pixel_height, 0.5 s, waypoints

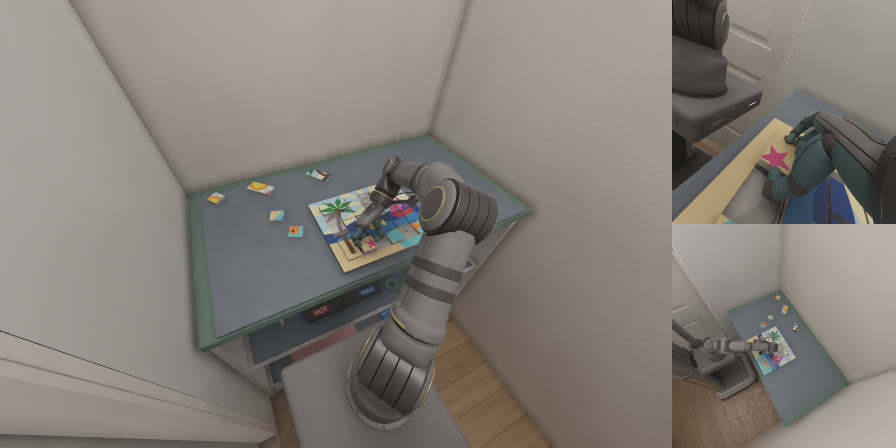R 88 546 413, 7 90 -43, -89 -14 -43, 24, tips 13 14 91, 13 64 92, 6 38 53. Base. Camera 585, 0 74 67, 100 0 0

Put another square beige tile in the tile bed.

R366246029500500500485t500508499i501491497m500500500 B500500500
